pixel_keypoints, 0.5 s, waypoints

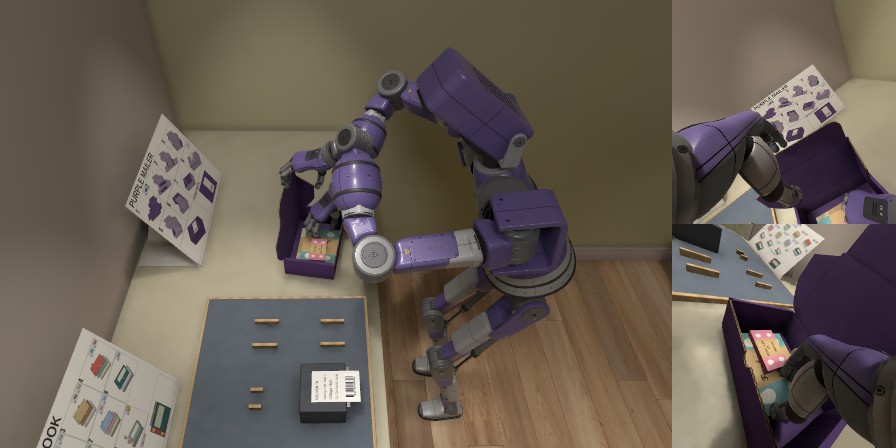R -36 24 1558, -1 68 74, -83 40 -38, 41, tips 14 19 124, 20 75 125, 4 74 125, -13 77 122. L -88 -115 1327, -17 59 79, 97 22 4, 62, tips 15 -8 124, 21 -85 125, 4 -86 125, -12 -86 122. Base. Camera 2048, 1 -67 -74

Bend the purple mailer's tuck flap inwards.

R488473506495508505482517507t501501501i501499500m500501500r500500500 L453391510460441509437432510t500492500i500510500m500510500r500510500
